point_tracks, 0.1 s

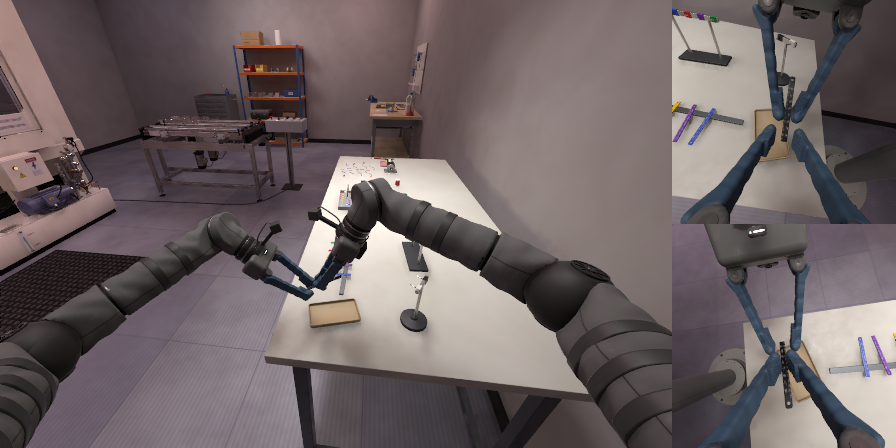R -36 142 660, -44 76 49, 10 -50 86, 8. L -72 162 676, 78 57 24, -10 50 -86, 26. Camera 601, 0 -86 -51
0: (342.3, 245.6, 0.602)
1: (319.5, 284.1, 0.648)
2: (321.2, 276.5, 0.672)
10: (266.7, 261.5, 0.647)
11: (304.8, 293.6, 0.656)
12: (308.3, 280.9, 0.695)

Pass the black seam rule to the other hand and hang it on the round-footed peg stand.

0: (340.9, 244.8, 0.602)
1: (319.6, 282.7, 0.652)
2: (320.9, 277.2, 0.669)
10: (264.9, 260.5, 0.645)
11: (303.1, 292.7, 0.654)
12: (306.7, 280.0, 0.694)
